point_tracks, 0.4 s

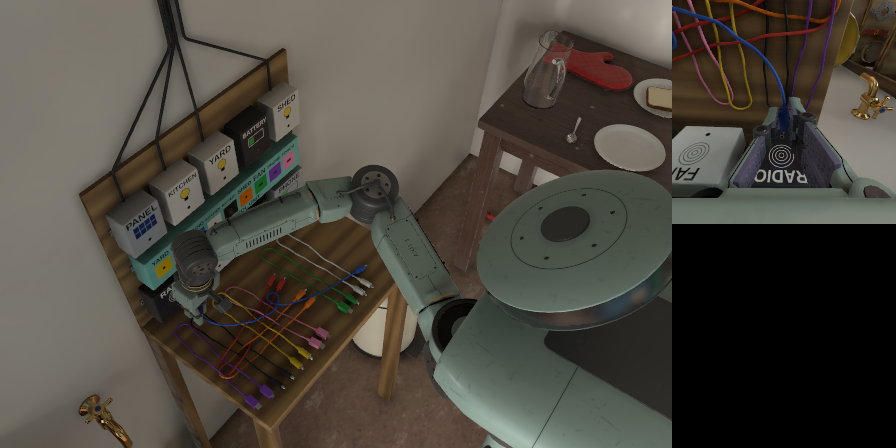R -298 188 1363, -16 54 83, -58 63 -52, 11. Base. Camera 1250, 0 -64 -77
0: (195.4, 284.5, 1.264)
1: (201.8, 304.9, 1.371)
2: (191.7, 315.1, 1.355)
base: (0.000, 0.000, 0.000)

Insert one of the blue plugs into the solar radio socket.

0: (190.9, 286.2, 1.287)
1: (195.6, 307.8, 1.392)
2: (189.0, 314.2, 1.381)
